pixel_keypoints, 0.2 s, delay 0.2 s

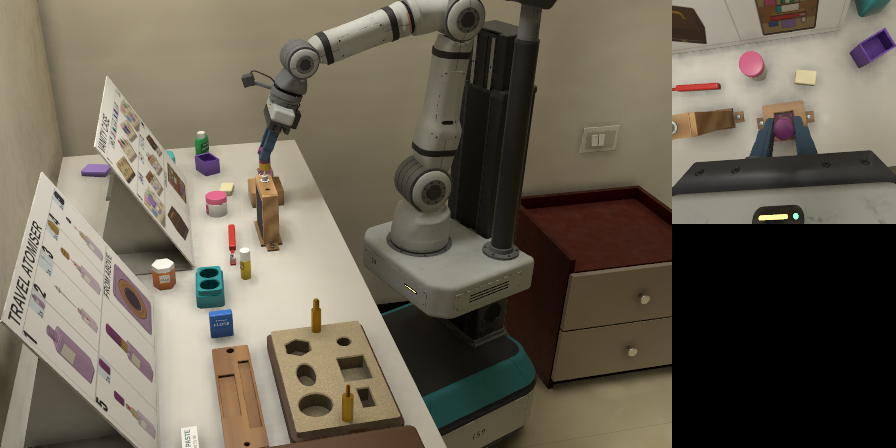R -159 -157 1688, -37 85 37, -17 -46 87, 24. Camera 763, 1 -88 -47

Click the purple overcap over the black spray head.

R446320501430406490426383511
